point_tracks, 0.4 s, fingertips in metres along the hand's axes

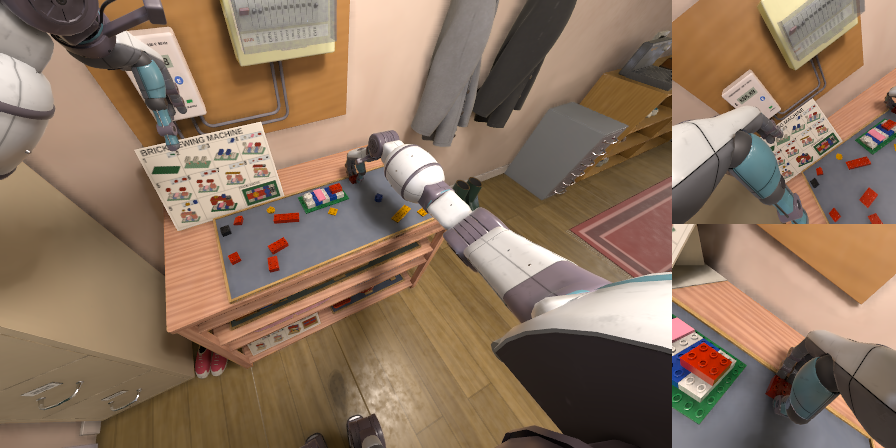R 86 -209 1050, -1 62 79, -49 -69 53, 25, tips 21 35 152, 34 81 154, 9 81 154. L -324 -204 478, 0 62 78, 33 74 -59, 119, tips 22 14 152, 30 -130 154, 6 -130 154. Camera 1497, 0 -62 -78
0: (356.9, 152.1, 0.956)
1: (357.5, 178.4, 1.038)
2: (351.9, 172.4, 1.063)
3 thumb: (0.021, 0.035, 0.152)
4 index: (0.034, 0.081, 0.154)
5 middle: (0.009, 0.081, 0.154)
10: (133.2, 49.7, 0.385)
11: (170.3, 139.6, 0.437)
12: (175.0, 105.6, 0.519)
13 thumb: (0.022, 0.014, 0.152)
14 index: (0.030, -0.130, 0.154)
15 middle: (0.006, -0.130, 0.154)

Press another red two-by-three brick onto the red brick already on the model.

0: (350.9, 145.8, 0.905)
1: (351.0, 173.0, 0.991)
2: (347.3, 168.8, 1.008)
3 thumb: (0.025, 0.068, 0.141)
4 index: (0.032, 0.066, 0.149)
5 middle: (0.008, 0.065, 0.148)
10: (133.1, 49.7, 0.385)
11: (170.3, 139.6, 0.437)
12: (175.0, 105.6, 0.519)
